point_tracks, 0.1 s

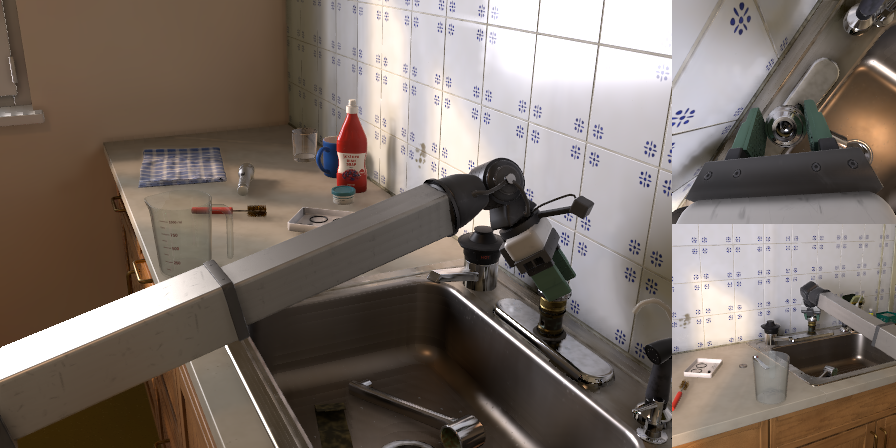R 346 91 1123, 56 83 7, -40 34 -85, 47. Camera 603, 0 -93 -36
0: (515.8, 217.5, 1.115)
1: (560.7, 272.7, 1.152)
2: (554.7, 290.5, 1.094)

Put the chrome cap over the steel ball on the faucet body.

0: (515.5, 218.7, 1.117)
1: (560.0, 274.8, 1.150)
2: (554.8, 290.4, 1.100)
